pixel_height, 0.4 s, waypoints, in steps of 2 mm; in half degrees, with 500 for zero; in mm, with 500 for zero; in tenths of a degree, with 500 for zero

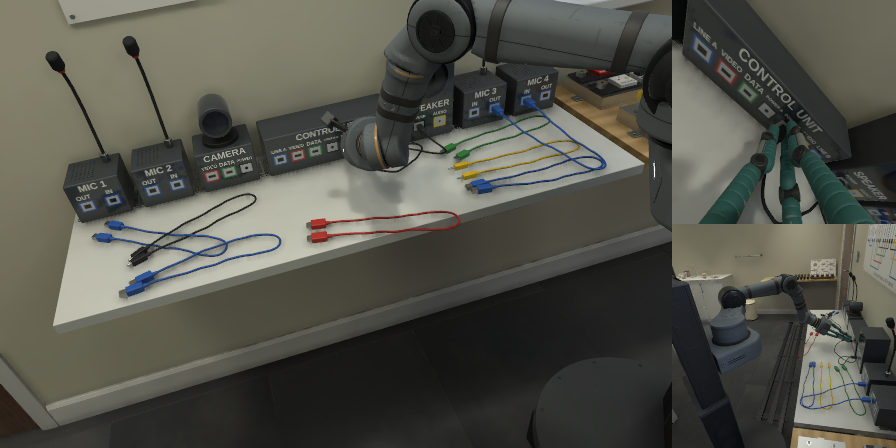R -27 573 990, -22 46 86, -11 -89 45, 15. Base. Camera 1389, -7 63 78, 99 11 0

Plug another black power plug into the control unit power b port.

R351142408500500500515 B500500500
